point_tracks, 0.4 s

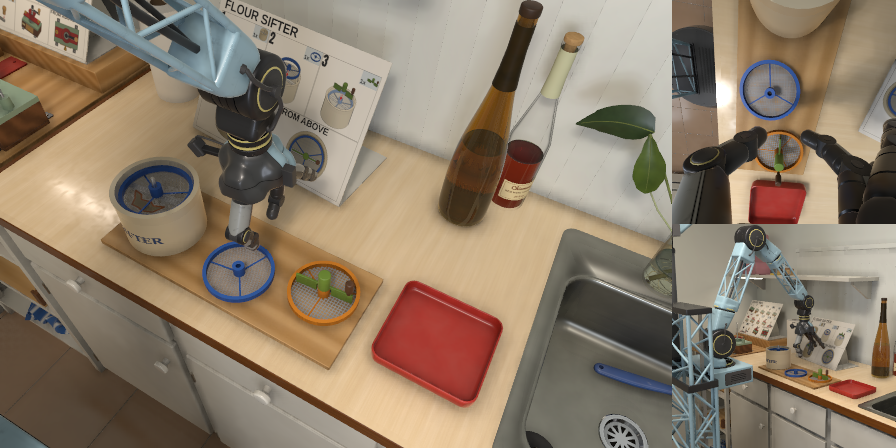R -121 -1 820, -3 63 78, 40 -71 58, 44, tips 0 -35 176, 30 124 158, 0 33 178, -30 124 158. Camera 770, 4 -65 -76
0: (253.8, 170.4, 0.727)
1: (251.3, 236.6, 0.801)
2: (270.6, 208.8, 0.839)
3: (0.000, -0.035, 0.176)
4: (0.030, 0.124, 0.158)
5: (0.000, 0.033, 0.178)
6: (-0.030, 0.124, 0.158)

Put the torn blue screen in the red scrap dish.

0: (198.5, 138.4, 0.736)
1: (199.8, 207.5, 0.808)
2: (221.3, 181.8, 0.847)
4: (0.030, 0.124, 0.157)
6: (-0.030, 0.124, 0.157)
